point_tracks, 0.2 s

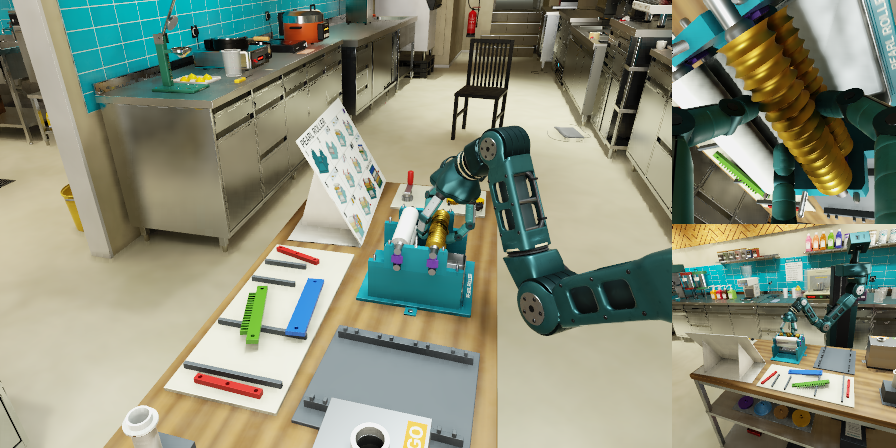R 198 12 978, -29 79 53, 21 60 -77, 46, tips 0 -30 151, 31 18 153, -25 14 150. Base. Camera 603, -3 -88 -47
0: (457.0, 179.3, 0.914)
1: (425.9, 219.1, 1.003)
2: (438.0, 238.9, 0.952)
3: (0.000, -0.030, 0.151)
4: (0.031, 0.018, 0.153)
5: (-0.025, 0.014, 0.150)
base: (0.000, 0.000, 0.000)

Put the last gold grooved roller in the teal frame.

0: (456.9, 179.1, 0.913)
1: (424.3, 216.5, 1.009)
2: (439.5, 241.4, 0.945)
3: (0.000, -0.040, 0.153)
4: (0.033, 0.020, 0.153)
5: (-0.035, 0.020, 0.153)
